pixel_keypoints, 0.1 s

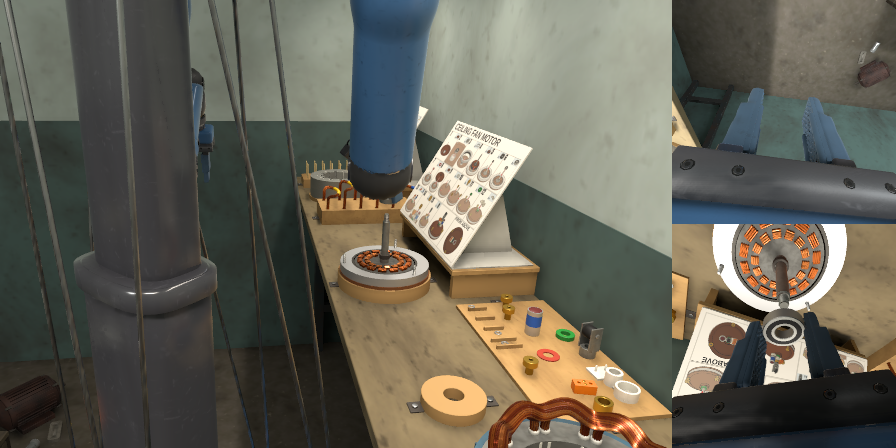R 115 -66 1167, 16 86 48, -72 -24 65, 39. L -335 -116 1263, -5 83 55, -99 1 -10, 40. Base. Camera 515, 2 -95 -32

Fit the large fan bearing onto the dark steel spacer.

R543390505559468507540460503 L355357500 B500500500
